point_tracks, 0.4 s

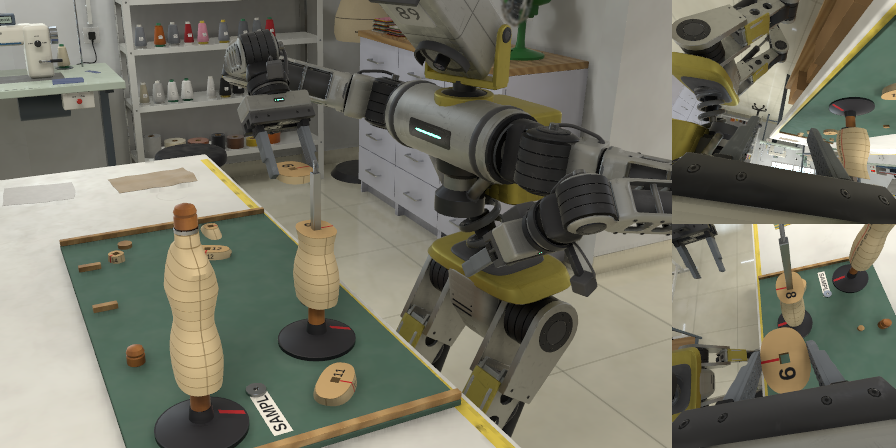R -69 -91 1199, 29 94 -20, -88 18 -44, 58. L 222 55 1076, -37 38 85, -87 18 -46, 65. Base. Camera 613, 0 -93 -38
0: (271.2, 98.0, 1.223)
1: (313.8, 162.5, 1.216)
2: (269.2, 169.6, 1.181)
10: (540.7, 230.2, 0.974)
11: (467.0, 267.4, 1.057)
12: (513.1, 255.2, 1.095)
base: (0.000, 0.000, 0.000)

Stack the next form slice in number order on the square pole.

0: (273.1, 62.3, 1.147)
1: (314.1, 131.6, 1.134)
2: (271.5, 136.8, 1.106)
